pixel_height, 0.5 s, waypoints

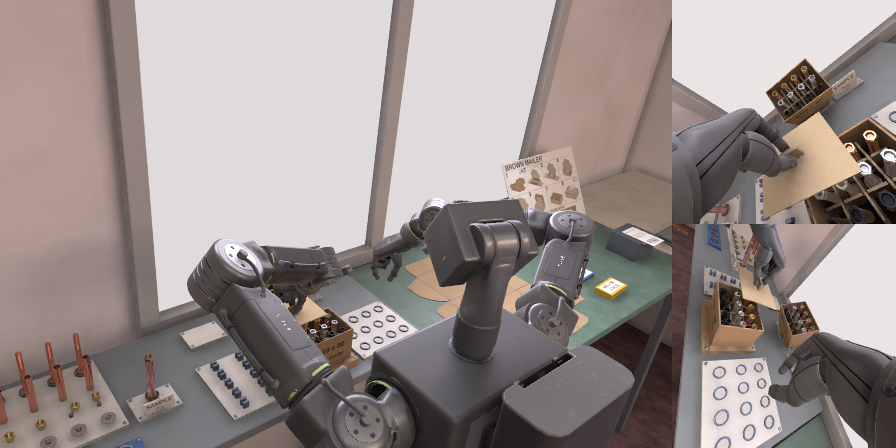R 177 771 1211, -1 100 0, -99 -1 13, 9, tips 13 24 105, 13 55 105, 5 37 62, -8 33 55, -18 32 50. L -36 796 1094, -1 100 6, 68 5 -73, 0, tips 12 -31 105, 14 -45 106, 6 -37 56, -8 -35 50, -18 -34 45. Base. Camera 952, 4 46 88, 100 -8 0

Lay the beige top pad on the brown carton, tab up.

R383275181500500500499t500500499i500500500m500500500r500500500l501500499 L320312146500500497501t501492498i501507498m500500500r500500500l500500500
